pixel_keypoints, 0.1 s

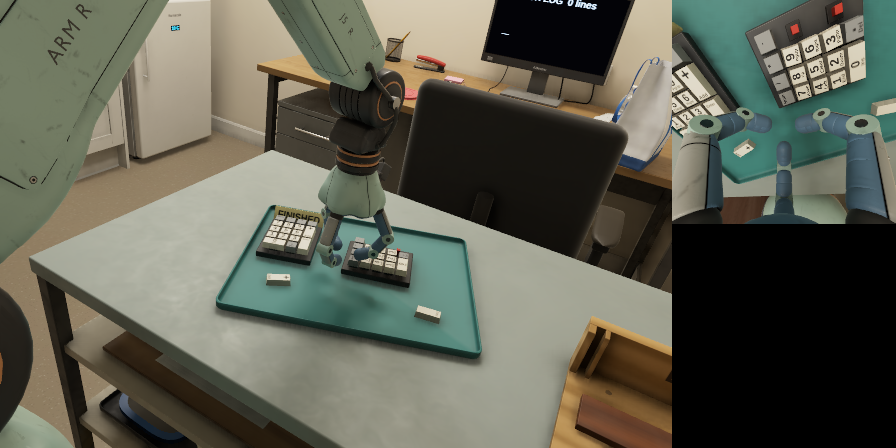R 11 50 758, -11 86 49, 47 48 -74, 30, tips 0 -23 132, 19 11 132, -20 12 133. Base. Camera 468, 12 -86 -50

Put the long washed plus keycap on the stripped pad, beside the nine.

R477455484462549482476573489t500500500i500500500m500501500 B500500500
